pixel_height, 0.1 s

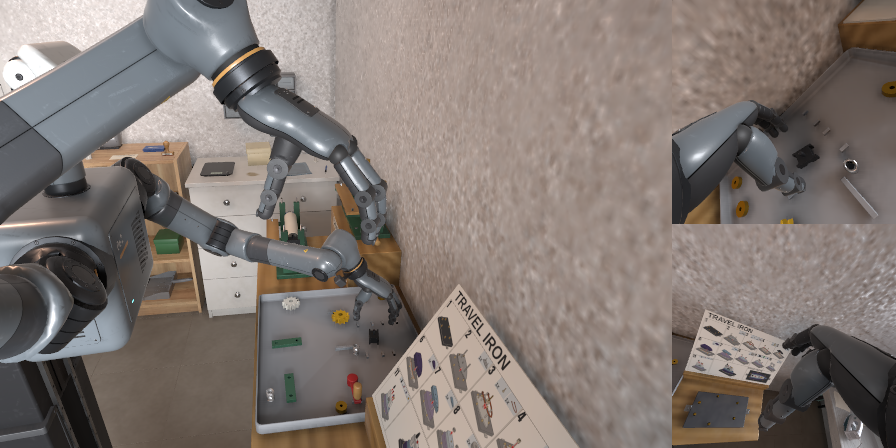R -18 186 405, 0 100 0, 98 0 -21, 96, tips 17 -13 122, 29 106 123, 6 107 125, -18 107 121. L 108 700 878, -4 100 0, -100 -4 2, 74, tips 17 0 123, 27 -89 124, 6 -92 124, -17 -92 121. Base. Camera 775, 0 44 90, 100 -1 0

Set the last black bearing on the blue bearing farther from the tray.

R317213589t500500500r500500500 L374317073500503502477t500487500i499513500m500512500r501512500
